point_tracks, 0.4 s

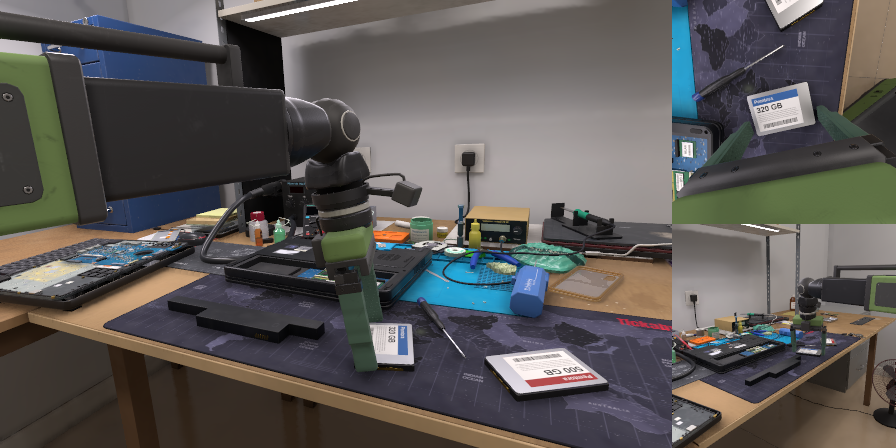R 43 140 508, 20 96 19, -16 22 -96, 110. Camera 272, -5 -97 -22
0: (350.2, 242.9, 0.486)
1: (372.3, 310.7, 0.571)
2: (363.8, 360.9, 0.446)

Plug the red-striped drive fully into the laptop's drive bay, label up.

0: (349.6, 226.5, 0.481)
1: (371.9, 297.3, 0.566)
2: (363.2, 344.1, 0.441)
